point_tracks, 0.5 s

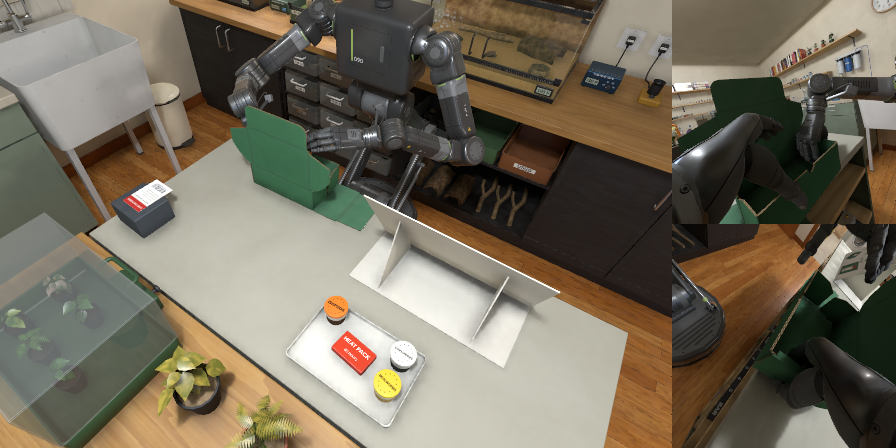R -216 -206 1310, -16 59 79, 83 51 -22, 4, tips 16 40 122, 21 59 123, 4 59 123, -12 60 120, -27 66 108. L -45 -243 1201, -73 26 63, 68 14 72, 96, tips 15 11 123, 21 -105 124, 4 -106 125, -13 -104 122, -28 -103 103. Base. Camera 1660, 1 -67 -75
0: (272.1, 134.5, 1.215)
1: (268.2, 160.3, 1.313)
2: (273.8, 163.7, 1.307)
3: (0.016, 0.040, 0.122)
4: (0.021, 0.059, 0.123)
5: (0.004, 0.059, 0.123)
6: (-0.012, 0.060, 0.120)
7: (-0.027, 0.066, 0.108)
10: (349.6, 127.9, 1.125)
11: (333.2, 149.5, 1.243)
12: (306.7, 138.6, 1.159)
13: (0.015, 0.011, 0.123)
14: (0.021, -0.105, 0.124)
15: (0.004, -0.106, 0.125)
16: (-0.013, -0.104, 0.122)
17: (-0.028, -0.103, 0.103)
base: (0.000, 0.000, 0.000)

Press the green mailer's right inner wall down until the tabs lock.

0: (272.7, 137.6, 1.225)
1: (269.1, 163.0, 1.322)
2: (273.8, 165.8, 1.318)
3: (0.019, 0.066, 0.109)
4: (0.021, 0.047, 0.119)
5: (0.004, 0.056, 0.122)
6: (-0.013, 0.059, 0.120)
7: (-0.027, 0.066, 0.109)
10: (323.6, 103.3, 1.189)
11: (324.1, 140.0, 1.283)
12: (293.6, 133.2, 1.226)
13: (0.015, 0.005, 0.125)
14: (0.021, -0.100, 0.126)
15: (0.004, -0.100, 0.126)
16: (-0.013, -0.101, 0.122)
17: (-0.028, -0.100, 0.105)
